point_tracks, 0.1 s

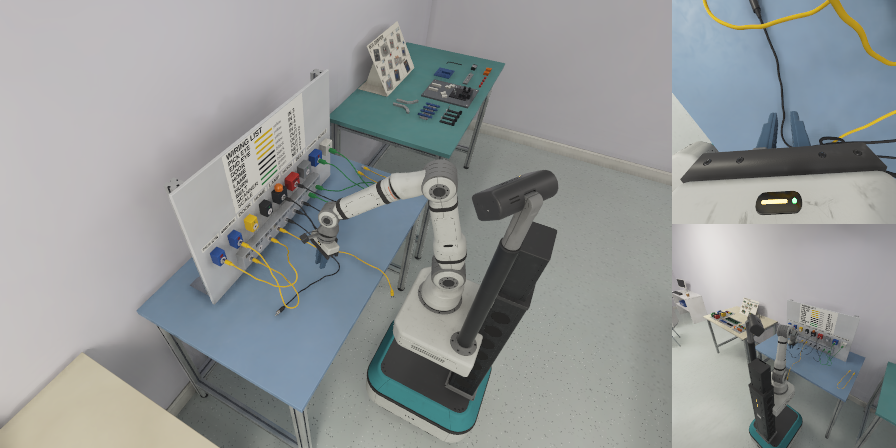R -56 141 1469, -17 77 62, -57 -59 57, 18. Base. Camera 1254, 0 -69 -72
0: (324.7, 237.2, 1.395)
1: (322.4, 265.3, 1.458)
2: (316.7, 258.5, 1.480)
base: (0.000, 0.000, 0.000)

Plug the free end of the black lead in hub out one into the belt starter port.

0: (324.3, 245.1, 1.415)
1: (322.3, 272.5, 1.478)
2: (316.5, 265.9, 1.499)
